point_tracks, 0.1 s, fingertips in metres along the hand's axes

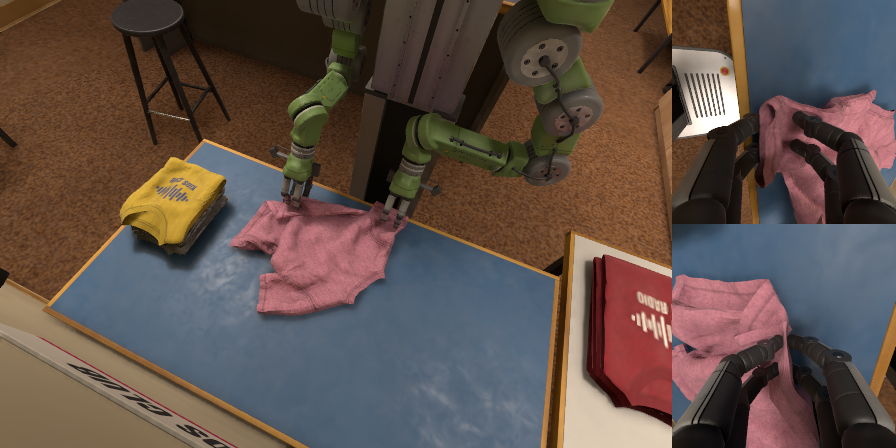R -114 -65 935, -20 75 63, 36 -54 76, 0, tips 18 -6 148, 18 10 147, -18 6 148, -18 -10 147. L 154 -15 926, -22 79 57, -34 49 -80, 16, tips 18 16 147, 18 -16 147, -18 -16 146, -18 16 146. Base. Camera 1615, 6 -53 -85
0: (299.9, 162.5, 0.859)
1: (292.6, 201.6, 0.927)
2: (295.9, 198.1, 0.942)
3 thumb: (0.018, -0.006, 0.148)
4 index: (0.018, 0.010, 0.147)
5 middle: (-0.018, 0.006, 0.148)
6 ring: (-0.018, -0.010, 0.147)
10: (405.5, 179.9, 0.858)
11: (389.4, 220.5, 0.912)
12: (392.1, 214.3, 0.941)
13 thumb: (0.018, 0.016, 0.147)
14 index: (0.018, -0.016, 0.147)
15 middle: (-0.018, -0.016, 0.146)
16 ring: (-0.018, 0.016, 0.146)
base: (0.000, 0.000, 0.000)

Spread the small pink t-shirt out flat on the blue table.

0: (299.9, 162.5, 0.860)
1: (292.7, 201.6, 0.927)
2: (295.9, 198.1, 0.942)
3 thumb: (0.018, 0.024, 0.129)
4 index: (0.018, -0.032, 0.120)
5 middle: (-0.018, -0.034, 0.119)
6 ring: (-0.018, 0.028, 0.121)
10: (405.5, 179.3, 0.857)
11: (389.2, 220.5, 0.910)
12: (392.3, 213.5, 0.943)
13 thumb: (0.018, 0.018, 0.147)
14 index: (0.018, -0.018, 0.147)
15 middle: (-0.018, -0.018, 0.146)
16 ring: (-0.018, 0.018, 0.146)
